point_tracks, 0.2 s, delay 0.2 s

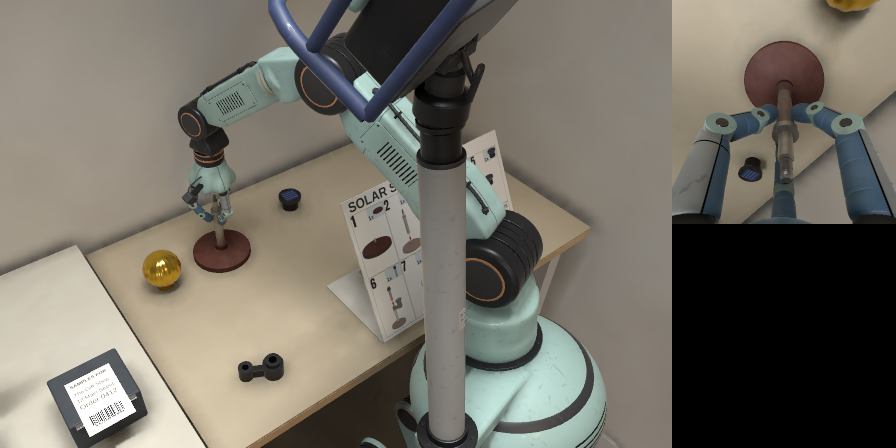R -257 -19 1373, -2 74 67, -64 -53 56, 16, tips 0 -15 147, 14 9 147, -14 8 147. Base. Camera 1020, 2 -74 -67
0: (210.4, 170.0, 1.293)
1: (220.9, 218.6, 1.363)
2: (212.0, 210.0, 1.384)
3: (0.000, -0.015, 0.147)
4: (0.014, 0.009, 0.147)
5: (-0.014, 0.008, 0.147)
base: (0.000, 0.000, 0.000)

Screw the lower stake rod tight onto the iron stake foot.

0: (210.5, 171.2, 1.295)
1: (219.0, 217.7, 1.370)
2: (214.1, 212.9, 1.381)
3: (0.000, -0.002, 0.140)
4: (-0.003, -0.001, 0.136)
5: (0.004, -0.003, 0.136)
